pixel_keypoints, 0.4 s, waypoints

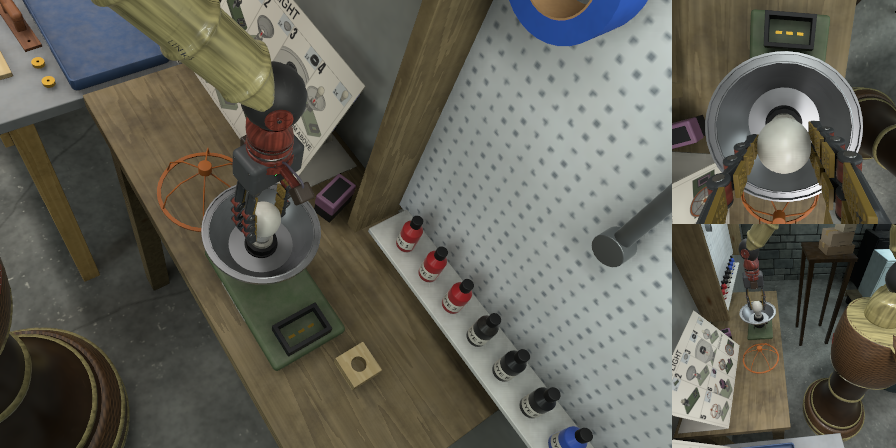R -118 -12 936, -15 52 84, -76 49 -44, 55. Base. Camera 1896, 15 -51 -85

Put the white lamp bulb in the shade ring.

R431422500447497482407477519 B500500500
